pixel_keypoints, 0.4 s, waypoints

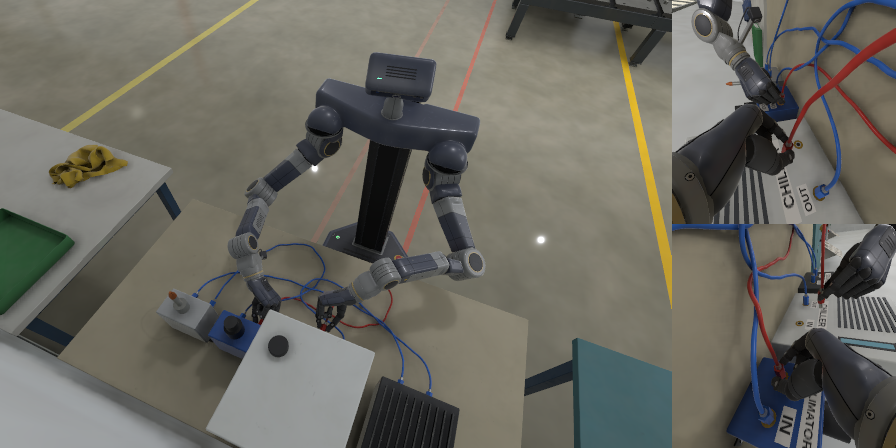R -222 294 1009, -29 95 15, 93 32 -18, 11, tips 16 28 125, 15 64 125, 7 44 67, -10 41 61, -22 40 55. L -33 291 962, -30 94 14, 93 33 -19, 4, tips 15 -34 124, 16 -59 126, 7 -45 62, -10 -43 55, -22 -42 51. Base. Camera 1058, 4 -58 -81

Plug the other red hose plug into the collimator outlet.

R437589502423642501429646502t500500500i499500500m500498506r500500503l501499505 L500593500490651501485649499t501486495i502513496m500500500r500500500l500500500 B500500500
